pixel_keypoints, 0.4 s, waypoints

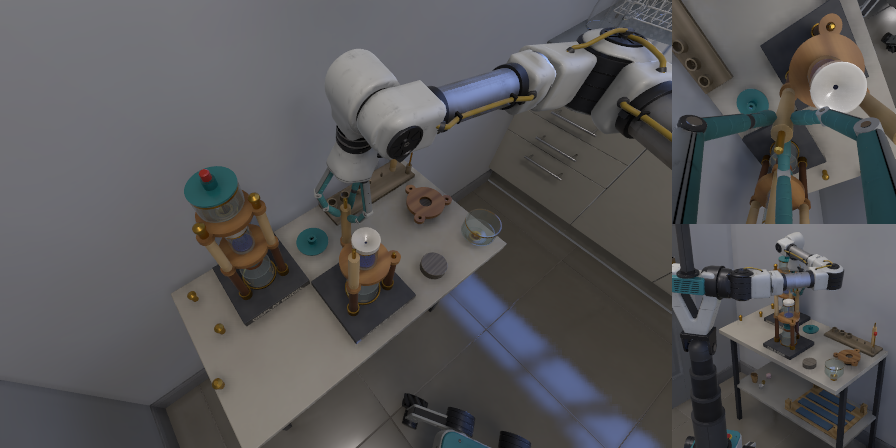R 21 -25 663, -4 50 87, -41 78 -47, 18, tips 0 -16 199, 12 8 199, -14 8 199. Base. Camera 835, -4 -56 -83

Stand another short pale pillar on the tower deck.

R514426500514468502506493498t500496500i503501501m497502500 B500500500
